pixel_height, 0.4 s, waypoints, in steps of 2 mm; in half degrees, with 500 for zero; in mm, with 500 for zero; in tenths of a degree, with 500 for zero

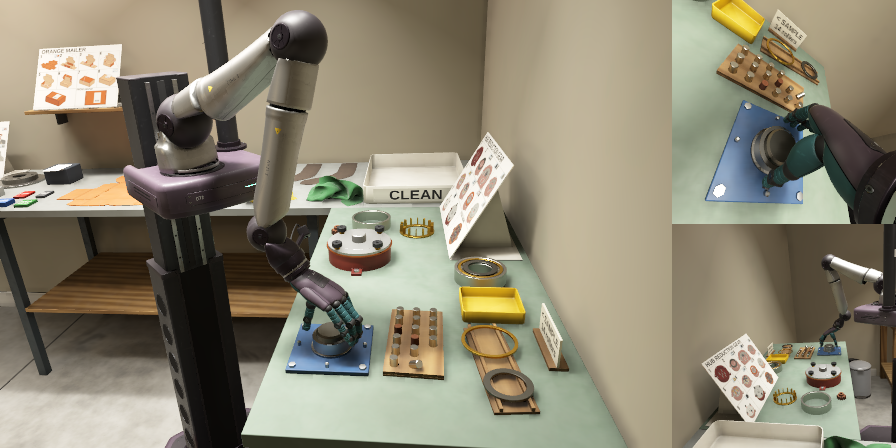R -42 563 854, 0 100 -1, 93 0 -37, 94, tips 15 -8 124, 21 101 125, 4 101 125, -13 101 122, -28 101 104. Base. Camera 1461, -2 37 93, 100 6 0

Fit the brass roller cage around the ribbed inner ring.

R329316463500500500501t500500500i500500500m500500500r500500500l500500500 B500500500
